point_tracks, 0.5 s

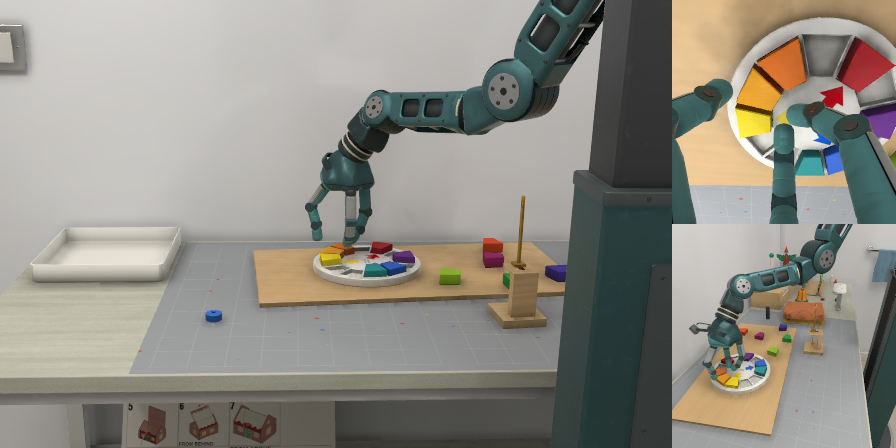R 19 23 1486, -1 96 28, 93 11 -35, 36, tips 0 -55 153, 10 6 153, -10 6 153. Base. Camera 497, 1 -96 -28
0: (346.3, 171.1, 1.452)
1: (331.0, 234.1, 1.496)
2: (359.9, 237.7, 1.476)
3: (0.000, -0.055, 0.153)
4: (0.010, 0.006, 0.153)
5: (-0.010, 0.006, 0.153)
base: (0.000, 0.000, 0.000)

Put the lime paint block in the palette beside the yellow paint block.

0: (414.2, 174.5, 1.404)
1: (396.5, 240.1, 1.444)
2: (427.8, 242.8, 1.429)
3: (0.000, -0.055, 0.152)
